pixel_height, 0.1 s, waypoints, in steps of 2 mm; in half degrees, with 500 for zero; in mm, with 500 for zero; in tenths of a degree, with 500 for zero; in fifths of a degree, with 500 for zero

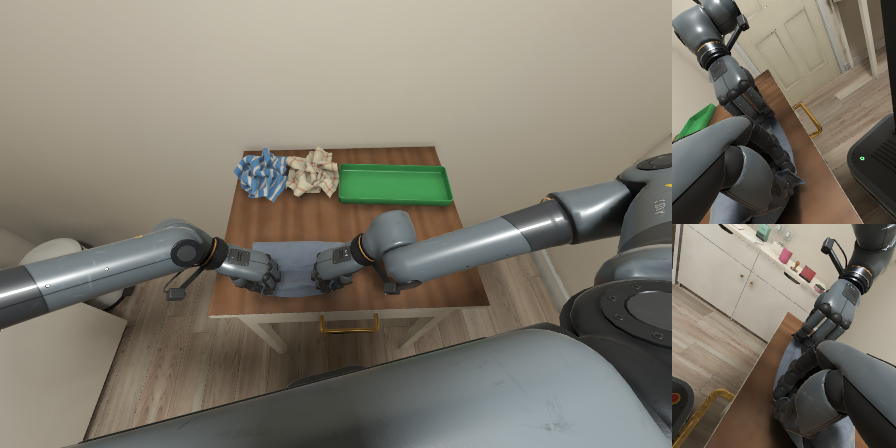R -9 606 229, -4 100 -6, -100 -4 1, 0, tips 18 43 121, 24 57 123, 6 57 123, -13 55 121. L -172 605 223, 5 100 -7, -100 4 -7, 0, tips 18 -43 120, 25 -58 123, 6 -58 123, -13 -57 121. Base. Head -13 56. Camera 1438, 0 83 55, 100 0 0

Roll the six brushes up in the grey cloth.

R331282421499500500501t501506498i500494498m500499500r500500500 L260284422499500500500t501495498i500503499r500500500 B500500500
